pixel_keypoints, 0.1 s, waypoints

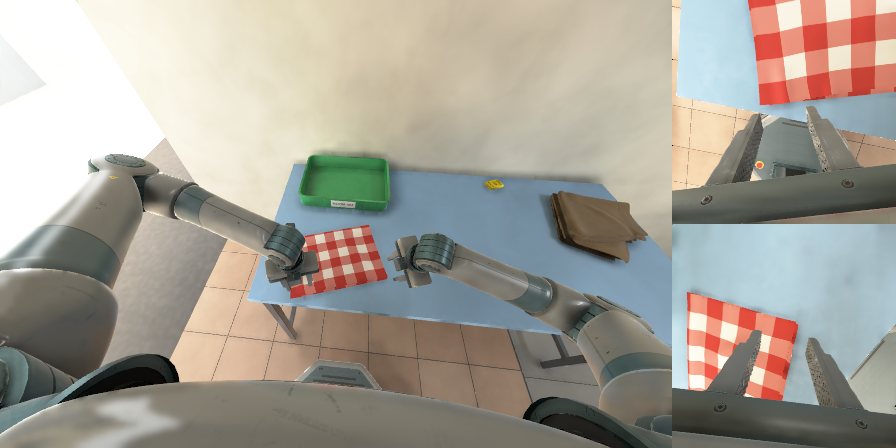R 192 144 731, -9 32 94, 23 93 -29, 56. L -115 187 697, -2 54 84, 97 -19 15, 55. Base. Head 5 52. Camera 779, 0 -61 -79

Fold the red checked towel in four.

R571557500553548500560583500 L458564504474582504452590504 B500500500 E503499
